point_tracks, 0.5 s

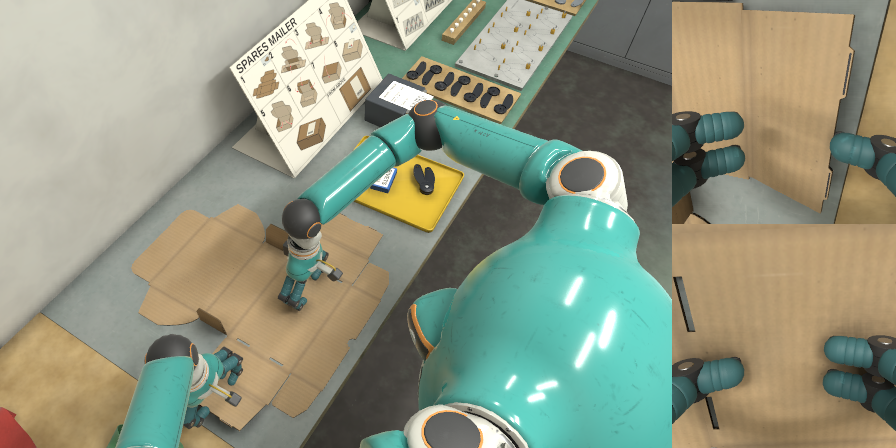R -60 136 1258, 0 62 79, -51 67 -53, 46, tips 0 -32 129, 12 31 130, -12 31 130. L -211 304 1083, 11 46 88, -52 78 -35, 50, tips 0 36 131, 12 -31 131, -12 -31 131. Base. Camera 1881, -1 -61 -79
0: (303.7, 255.3, 1.164)
1: (314.4, 277.1, 1.276)
2: (297.2, 300.4, 1.241)
3: (0.000, -0.032, 0.129)
4: (0.012, 0.031, 0.130)
5: (-0.012, 0.031, 0.130)
10: (195.8, 377.2, 0.977)
11: (205.4, 410.7, 1.071)
12: (228.4, 376.1, 1.095)
13: (0.000, 0.036, 0.131)
14: (0.012, -0.031, 0.131)
15: (-0.012, -0.031, 0.131)
base: (0.000, 0.000, 0.000)

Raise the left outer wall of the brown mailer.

0: (304.0, 257.0, 1.170)
1: (315.2, 278.3, 1.282)
2: (297.5, 302.3, 1.246)
3: (0.000, -0.032, 0.131)
4: (0.012, 0.033, 0.132)
5: (-0.012, 0.033, 0.132)
10: (195.8, 377.0, 0.980)
11: (208.8, 405.4, 1.077)
12: (225.6, 380.0, 1.094)
13: (0.000, 0.028, 0.128)
14: (0.012, -0.031, 0.130)
15: (-0.012, -0.031, 0.130)
